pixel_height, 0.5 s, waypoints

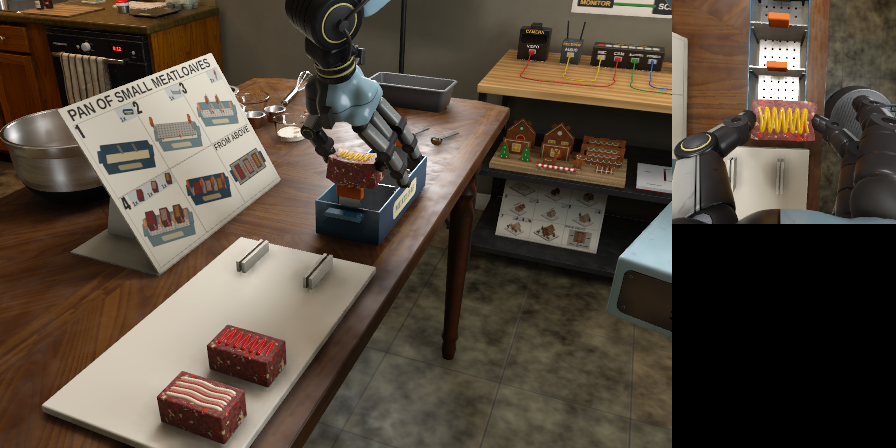R 30 397 1000, 17 91 38, 91 0 -41, 67, tips 0 -47 176, 30 95 176, 0 43 178, -30 95 176. Camera 562, 0 46 89, 100 0 0

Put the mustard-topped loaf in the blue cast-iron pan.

R378132165500500500485t500506499m500491499r500501500
